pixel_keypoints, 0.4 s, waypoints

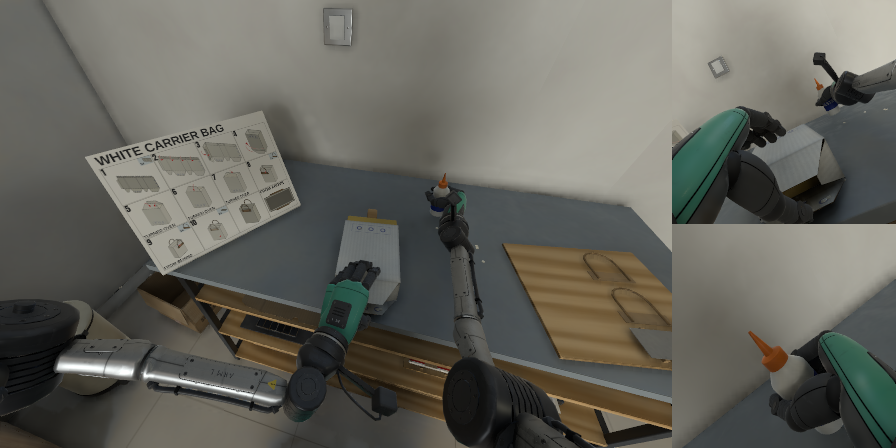R 283 -93 745, -39 -41 82, 88 -43 21, 3, tips 15 34 123, 21 55 124, 4 49 123, -12 52 120, -27 88 110. L 68 142 510, 42 9 90, -15 99 -3, 85, tips 15 3 124, 21 -97 125, 4 -97 125, -12 -98 122, -27 -98 106. Base. Head 0 34. Camera 526, 0 -73 -68

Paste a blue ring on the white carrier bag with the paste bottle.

R624474516591452512594450511t502516495i500490497m500500501r500499499l500502500 L510622500529644500538563500i500500500m500500500r500500500l500500500 B500501500 E499500
